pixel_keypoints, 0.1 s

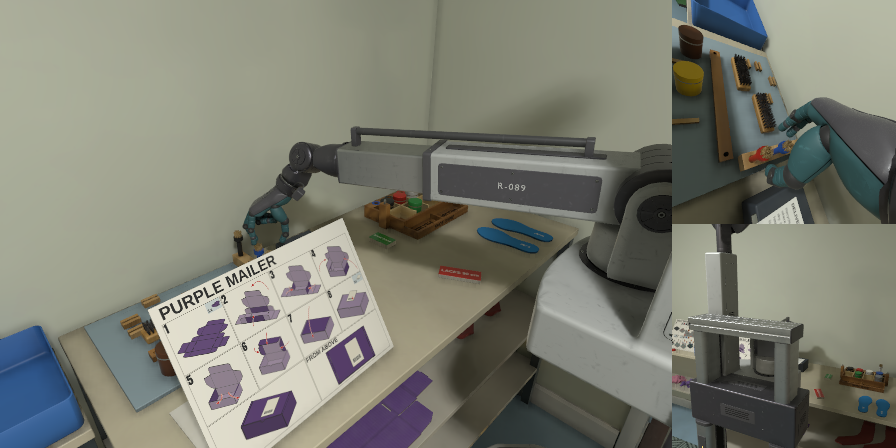R -168 36 1074, 4 89 46, -100 1 5, 54, tips 15 13 122, 24 82 123, 6 82 123, -9 32 78, -18 33 70. Base. Camera 675, -2 -89 -46

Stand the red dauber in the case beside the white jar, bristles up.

R426458504447525503415524504t500500500i500499500m500500500r500500499l500500500 B500500500
